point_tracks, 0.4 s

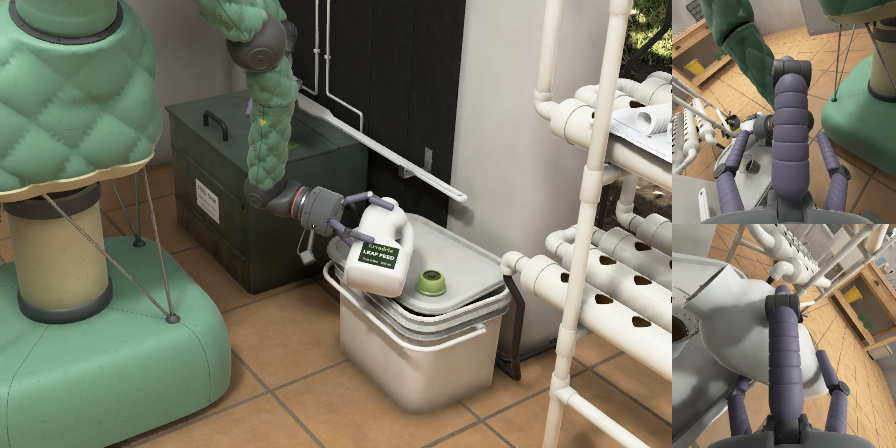R 83 18 1721, 91 35 -24, 7 -67 -74, 94. L -142 -248 1796, -8 63 -78, -100 -7 4, 102. Camera 1187, 2 -87 -49
0: (321.3, 210.3, 1.749)
1: (376.8, 252.9, 1.763)
2: (383.3, 211.9, 1.679)
10: (269.9, 63.9, 1.889)
11: (230.0, 92.4, 1.798)
12: (292.8, 96.8, 1.793)

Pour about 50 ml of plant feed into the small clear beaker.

0: (320.7, 197.9, 1.732)
1: (378.3, 236.3, 1.751)
2: (382.4, 203.8, 1.664)
10: (269.9, 63.8, 1.889)
11: (230.1, 92.4, 1.798)
12: (292.8, 96.8, 1.793)
